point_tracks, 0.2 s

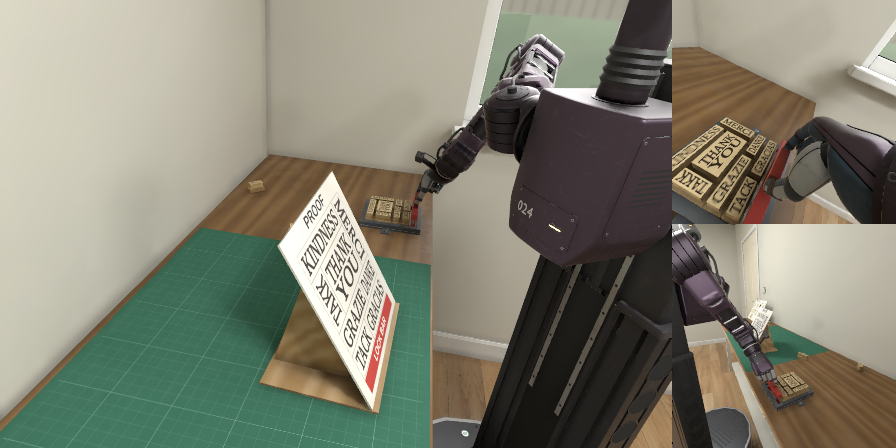R 221 -72 1170, -40 77 50, 20 -46 87, 23, tips 13 14 105, 12 63 105, 6 37 56, -8 35 50, -18 34 45. Base. Camera 1363, 7 -87 -48
0: (439.8, 158.9, 1.110)
1: (416.4, 199.6, 1.152)
2: (417.0, 193.1, 1.189)
3: (0.013, 0.014, 0.105)
4: (0.012, 0.063, 0.105)
5: (0.006, 0.037, 0.056)
6: (-0.008, 0.035, 0.050)
7: (-0.018, 0.034, 0.045)
base: (0.000, 0.000, 0.000)

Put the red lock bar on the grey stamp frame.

0: (437.8, 163.7, 1.120)
1: (415.1, 203.1, 1.166)
2: (415.3, 198.8, 1.191)
3: (0.014, 0.021, 0.103)
4: (0.013, 0.058, 0.104)
5: (0.006, 0.037, 0.057)
6: (-0.009, 0.034, 0.051)
